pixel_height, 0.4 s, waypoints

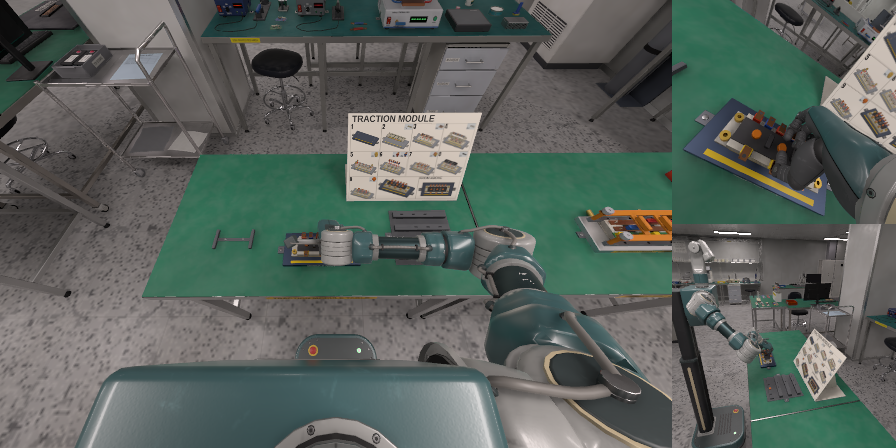R -45 643 295, -15 99 -5, -2 4 100, 8, tips 18 30 106, 18 64 108, 7 43 74, -10 41 64, -21 39 59. Base. Head 0 60. Camera 689, 0 87 50, 100 0 0

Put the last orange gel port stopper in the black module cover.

R321241062500500500499t500501500i500500500m500500500r500499501l500500500 B500500500
